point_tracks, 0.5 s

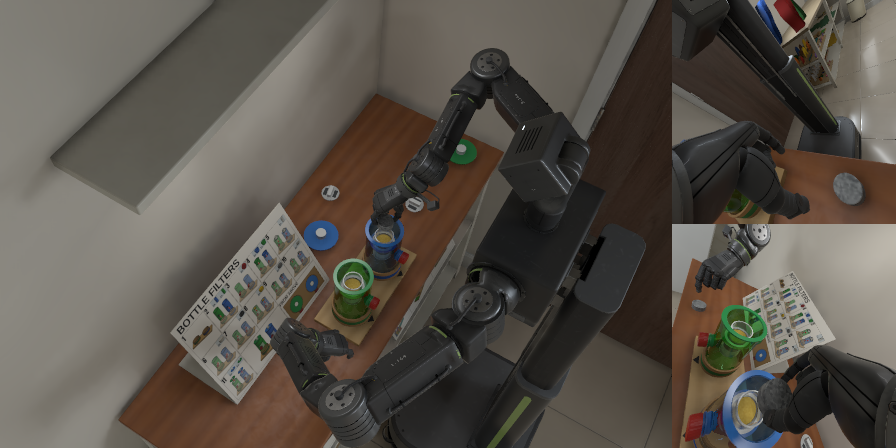R 124 -9 1725, -1 53 85, -97 19 -12, 24, tips 13 14 105, 13 63 105, 5 38 53, -8 35 48, -18 34 44. L -2 328 1655, 1 52 85, -96 24 -14, 39, tips 12 -4 105, 12 -74 105, 5 -36 62, -8 -34 55, -18 -33 50. Base. Camera 1704, 0 -53 -85
0: (387.7, 192.2, 1.623)
1: (392.6, 217.7, 1.728)
2: (375.9, 220.9, 1.722)
3: (0.013, 0.014, 0.105)
4: (0.013, 0.063, 0.105)
5: (0.005, 0.038, 0.053)
6: (-0.008, 0.035, 0.048)
7: (-0.018, 0.034, 0.044)
10: (333.8, 340.2, 1.553)
11: (322.5, 362.2, 1.651)
12: (346.0, 355.6, 1.659)
13: (0.012, -0.004, 0.105)
14: (0.012, -0.074, 0.105)
15: (0.005, -0.036, 0.062)
16: (-0.008, -0.034, 0.055)
17: (-0.018, -0.033, 0.050)
base: (0.000, 0.000, 0.000)

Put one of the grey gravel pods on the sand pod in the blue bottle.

0: (388.1, 193.1, 1.624)
1: (390.0, 219.3, 1.727)
2: (379.1, 221.4, 1.724)
3: (0.014, 0.026, 0.103)
4: (0.014, 0.050, 0.103)
5: (0.005, 0.037, 0.054)
6: (-0.008, 0.034, 0.048)
7: (-0.017, 0.034, 0.044)
10: (329.8, 363.2, 1.575)
11: (318.2, 382.0, 1.676)
12: (342.2, 379.8, 1.678)
15: (0.005, -0.037, 0.062)
